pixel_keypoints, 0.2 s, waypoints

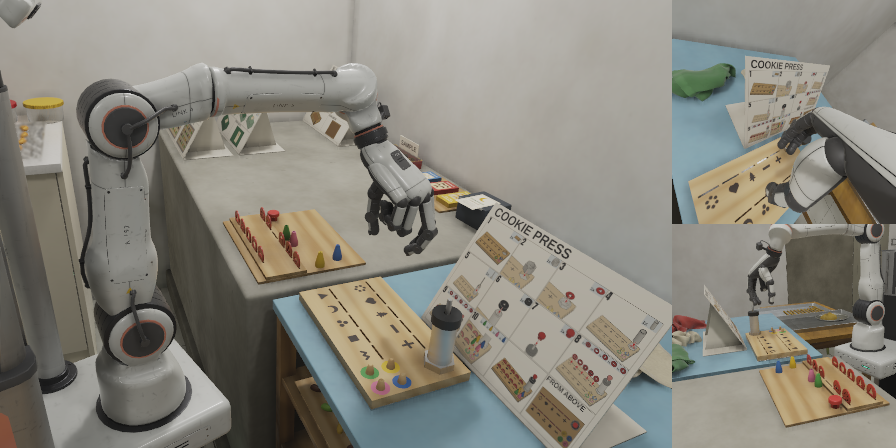R 115 23 1073, -15 85 50, 83 38 -41, 65, tips 21 23 177, 34 109 178, 9 110 178, -14 57 94, -30 55 85. Base. Camera 1520, 6 -90 -44

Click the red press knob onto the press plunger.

R555423535522493523565512540t499500500i500501500m500500500r500499500l500500500 B500500500
